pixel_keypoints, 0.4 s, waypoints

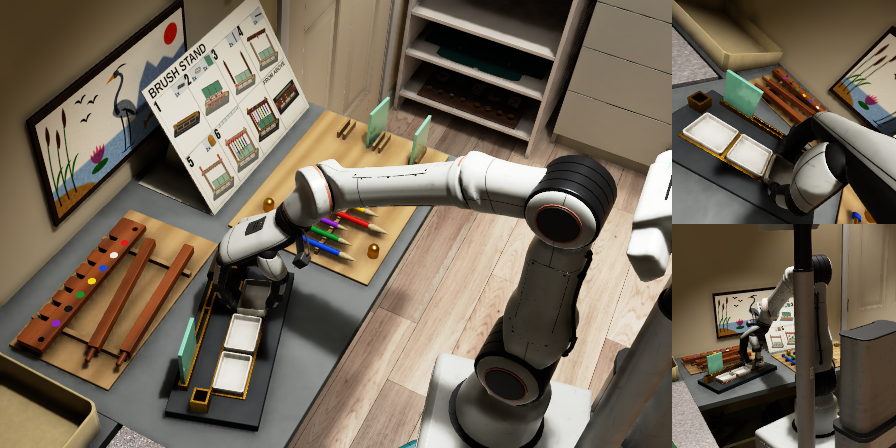R -151 136 1514, 2 74 67, -99 -10 14, 48, tips 22 34 176, 34 102 178, 9 103 177, -14 61 79, -31 60 72. Base. Camera 2159, 7 -68 -73

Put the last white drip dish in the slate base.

R408537503428609504400604502t502529492i498483496m499487496r500500500l501500500 B500500500
